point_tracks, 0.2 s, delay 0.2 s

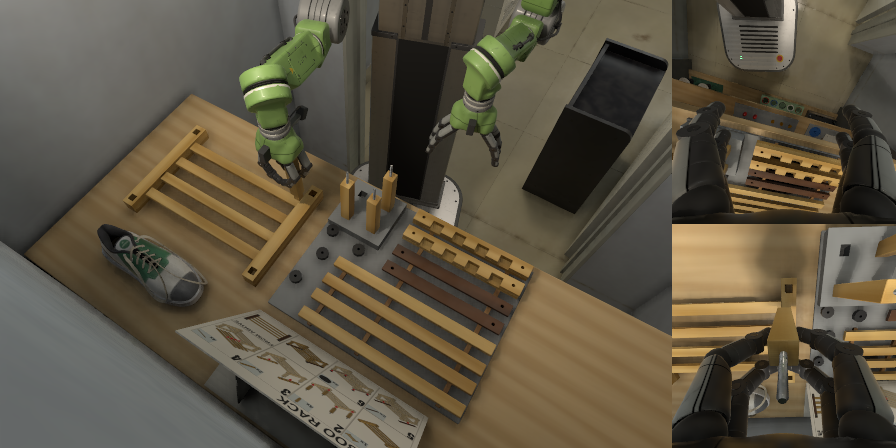R -106 -106 1039, 5 49 87, 84 45 -31, 18, tips 18 -17 146, 18 17 146, -18 6 142, -18 -6 142. L 292 -171 1099, 4 49 87, 96 23 -18, 126, tips 18 74 147, 18 -74 147, -18 -74 147, -18 74 147. Base. Camera 1024, -4 -49 -87
0: (277.1, 138.1, 0.934)
1: (278.7, 170.4, 1.044)
2: (292.9, 177.8, 1.033)
3: (0.018, -0.017, 0.146)
4: (0.018, 0.017, 0.146)
5: (-0.018, 0.006, 0.142)
6: (-0.018, -0.006, 0.142)
10: (473.4, 111.5, 0.995)
11: (495.1, 154.6, 1.086)
12: (430.9, 141.6, 1.112)
13: (0.018, 0.074, 0.147)
14: (0.018, -0.074, 0.147)
15: (-0.018, -0.074, 0.147)
16: (-0.018, 0.074, 0.147)
base: (0.000, 0.000, 0.000)

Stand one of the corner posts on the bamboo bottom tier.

0: (225.0, 137.4, 0.940)
1: (234.0, 171.0, 1.048)
2: (242.4, 175.6, 1.041)
3: (0.018, -0.001, 0.139)
4: (0.018, -0.005, 0.136)
5: (-0.018, -0.003, 0.137)
6: (-0.018, 0.004, 0.137)
10: (473.4, 111.5, 0.995)
11: (495.0, 154.6, 1.086)
12: (430.9, 141.6, 1.112)
